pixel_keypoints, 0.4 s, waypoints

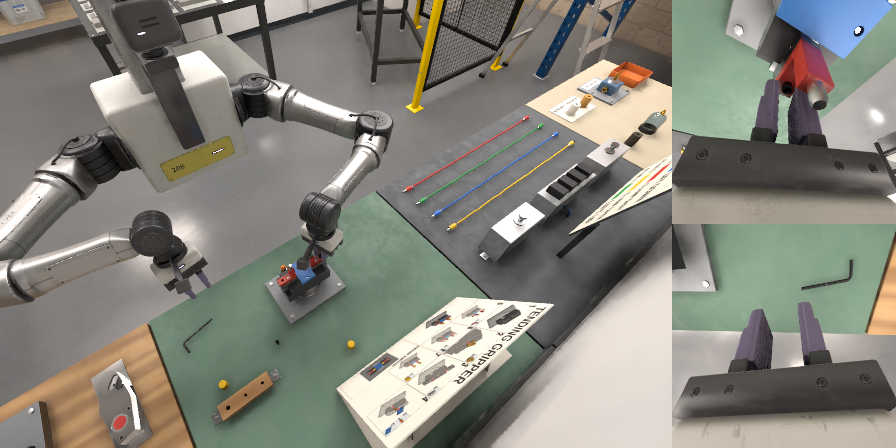R -328 146 745, 24 74 63, -70 58 -42, 28. L -35 73 858, 1 58 81, -82 -46 34, 13. Base. Camera 868, 0 -59 -81

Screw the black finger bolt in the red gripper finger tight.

R332539500 L480500502479538494486537509 B500500500
